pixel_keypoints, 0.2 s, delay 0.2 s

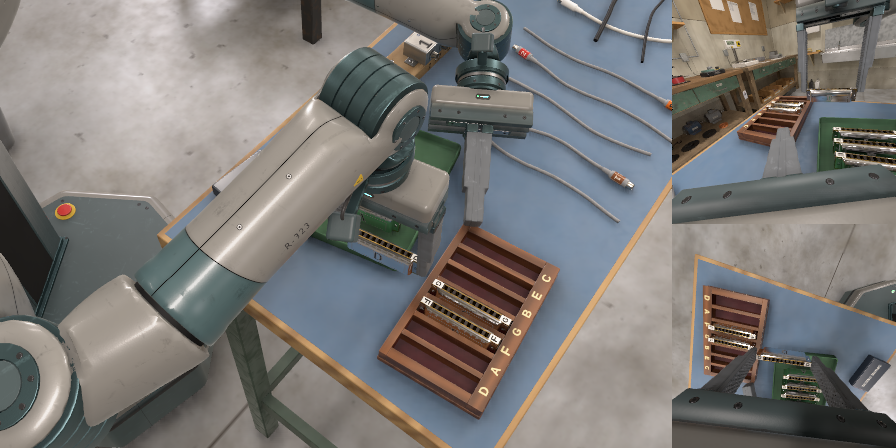R 51 22 782, 8 46 88, -87 -39 29, 99. L 172 -11 862, -11 96 -27, -99 -10 7, 0. Camera 745, 0 -56 -83

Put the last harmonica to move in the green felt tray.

R514393568559498565478450554 L641356503625486505645489505
